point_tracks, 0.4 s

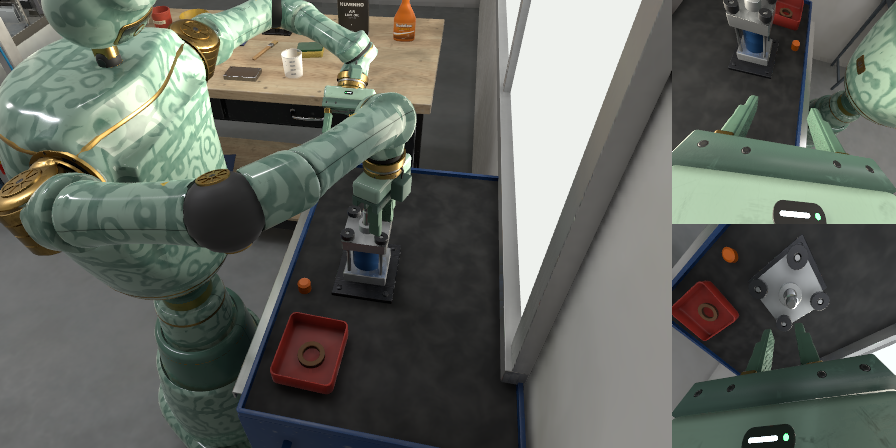R 80 -4 867, 4 71 71, 56 -60 57, 30. L 16 -176 1081, -14 99 -6, -97 -13 19, 70. Base. Camera 795, -5 -70 -71
0: (381.9, 166.9, 0.782)
1: (372.9, 229.3, 0.853)
2: (387.4, 212.1, 0.881)
10: (350.2, 89.6, 1.089)
11: (322.5, 140.6, 1.090)
12: (362.6, 144.8, 1.073)
base: (0.000, 0.000, 0.000)

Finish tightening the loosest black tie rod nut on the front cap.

0: (381.9, 181.9, 0.804)
1: (373.1, 241.5, 0.875)
2: (387.3, 224.4, 0.903)
10: (350.1, 89.7, 1.089)
11: (322.5, 140.7, 1.090)
12: (362.6, 144.8, 1.073)
